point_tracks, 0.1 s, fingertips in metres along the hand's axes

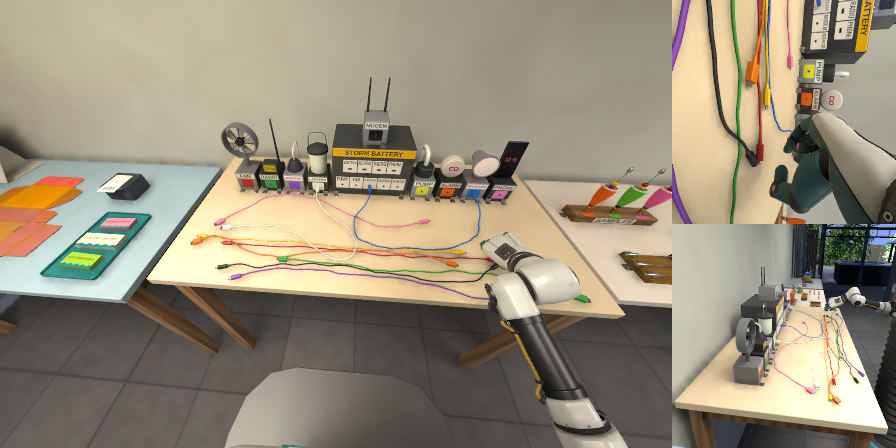R 464 92 629, 65 21 73, -46 -65 61, 9, tips 18 30 107, 18 64 108, 7 44 74, -10 40 66, -21 39 60. Base. Camera 583, -1 -68 -74
0: (494.7, 250.6, 0.542)
1: (505.1, 259.7, 0.620)
2: (495.8, 252.2, 0.638)
3 thumb: (0.018, 0.030, 0.107)
4 index: (0.018, 0.064, 0.108)
5 middle: (0.007, 0.044, 0.074)
6 ring: (-0.010, 0.040, 0.066)
7 little: (-0.021, 0.039, 0.060)
base: (0.000, 0.000, 0.000)

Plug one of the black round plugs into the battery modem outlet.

0: (490.4, 258.6, 0.564)
1: (501.0, 266.4, 0.643)
2: (492.0, 258.9, 0.661)
5 middle: (0.007, 0.044, 0.073)
